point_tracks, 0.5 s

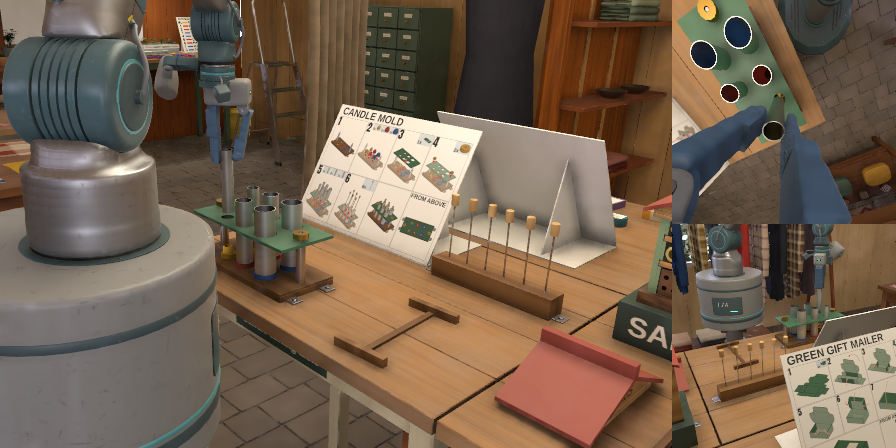R -223 -130 1257, -3 94 33, -100 -3 2, 23. Base. Camera 522, 3 -94 -33
0: (217.5, 92.7, 1.218)
1: (230.5, 155.9, 1.257)
2: (208.4, 155.1, 1.257)
base: (0.000, 0.000, 0.000)

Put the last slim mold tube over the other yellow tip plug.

0: (216.1, 97.2, 1.213)
1: (224.1, 159.5, 1.257)
2: (213.6, 159.2, 1.257)
